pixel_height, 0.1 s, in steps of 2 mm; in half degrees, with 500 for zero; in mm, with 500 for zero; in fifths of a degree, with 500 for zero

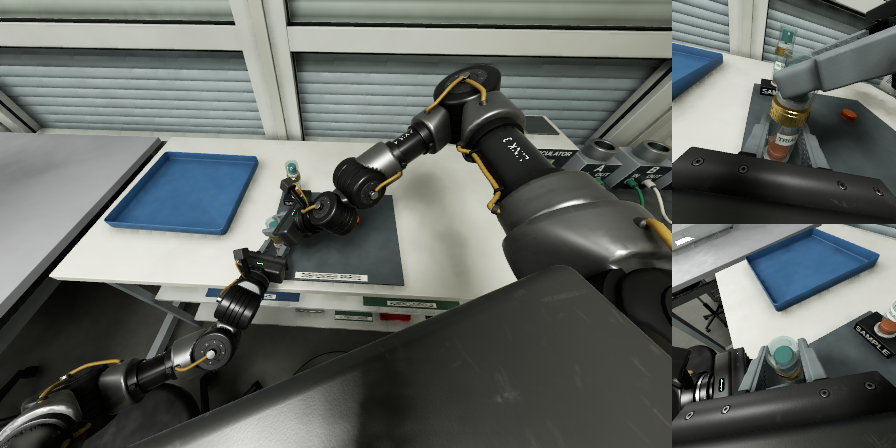R -163 460 346, -76 57 30, 37 0 93, 38. L -158 530 345, 23 21 95, 97 -1 -23, 36. Head -20 53. Camera 1389, 0 80 60, 100 0 0

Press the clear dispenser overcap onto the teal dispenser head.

R273227459500500500462 L279239430500500500465 E501500
